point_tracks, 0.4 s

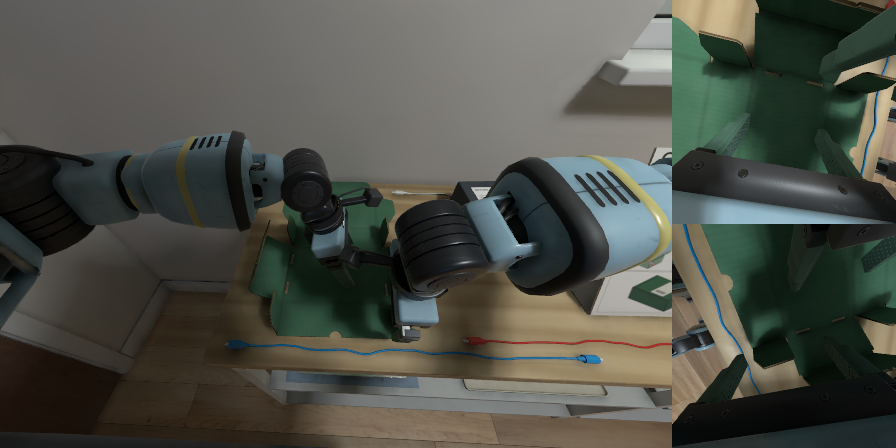R 103 130 412, 2 52 85, 5 -85 52, 108. L 24 72 484, 33 65 69, -4 74 -67, 90. Base. Camera 454, 0 -67 -74
0: (413.0, 275.3, 0.310)
1: (398.3, 339.4, 0.379)
2: (392.3, 263.5, 0.445)
10: (325.9, 219.8, 0.402)
11: (346.6, 283.6, 0.447)
12: (347.2, 237.5, 0.521)
base: (0.000, 0.000, 0.000)

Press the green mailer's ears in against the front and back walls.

0: (411.8, 278.1, 0.315)
1: (397.6, 341.0, 0.385)
2: (391.6, 265.8, 0.451)
10: (325.9, 223.1, 0.407)
11: (346.5, 285.7, 0.453)
12: (346.9, 239.7, 0.527)
